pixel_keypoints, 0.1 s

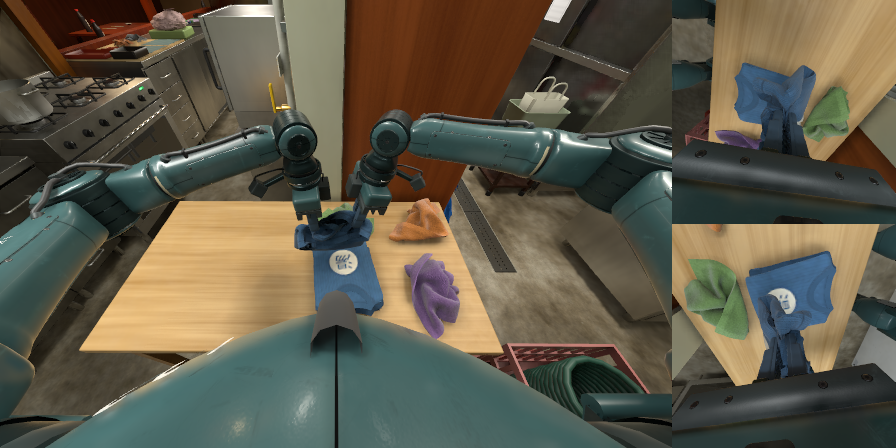R 47 -10 517, -22 66 72, 14 75 -64, 10. L -50 -2 508, 7 66 75, -13 -74 66, 6. Base. Head 0 49. Camera 1408, 0 -66 -75

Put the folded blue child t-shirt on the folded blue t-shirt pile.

R537427513518485506520495515 L469432513478491506478500515 B500500500 E500500
